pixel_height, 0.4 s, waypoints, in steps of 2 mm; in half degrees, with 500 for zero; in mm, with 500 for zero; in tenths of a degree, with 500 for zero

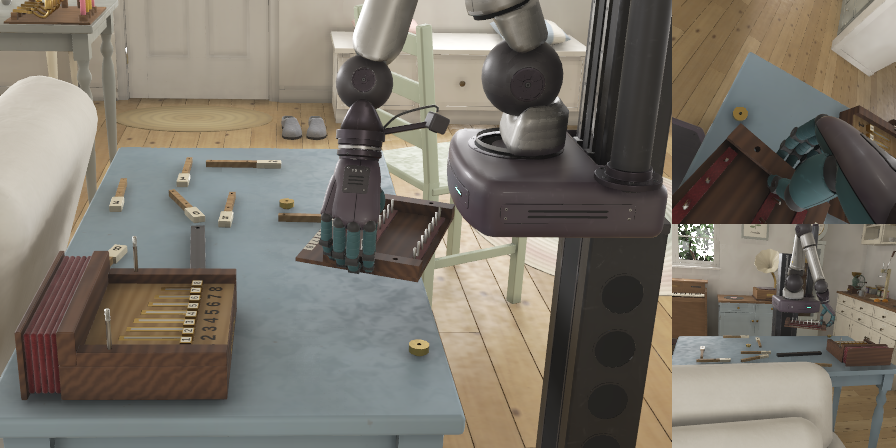R 54 543 1274, 6 96 28, -16 29 -94, 17, tips 18 31 124, 21 64 124, 4 62 125, -12 60 121, -28 62 109. Base. Camera 1431, 1 36 93, 100 -2 0

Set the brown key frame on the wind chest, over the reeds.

R357232459502543500485t500537482i499480493m501489495r500496499l500500500 B500499500
